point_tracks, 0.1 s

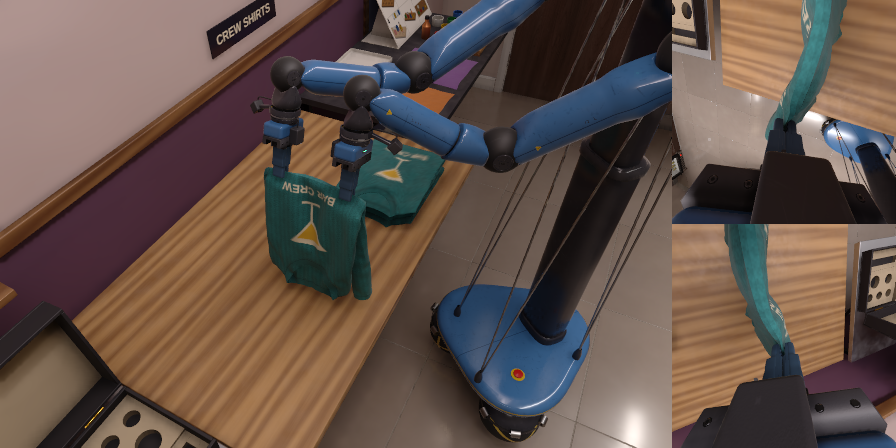R -130 -125 1201, -12 87 47, -46 37 -81, 5. L 25 -67 1139, -12 87 47, 46 -37 81, 4. Base. Camera 1144, -3 -71 -70
0: (283.4, 120.3, 1.145)
1: (282.5, 168.4, 1.211)
2: (276.7, 171.4, 1.191)
10: (353.7, 141.5, 1.082)
11: (348.5, 191.0, 1.149)
12: (343.6, 194.5, 1.129)
base: (0.000, 0.000, 0.000)

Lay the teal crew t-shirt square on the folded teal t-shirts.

0: (284.8, 120.4, 1.141)
1: (283.3, 168.7, 1.207)
2: (278.7, 171.2, 1.191)
10: (352.0, 140.9, 1.082)
11: (346.9, 190.5, 1.148)
12: (342.9, 193.5, 1.132)
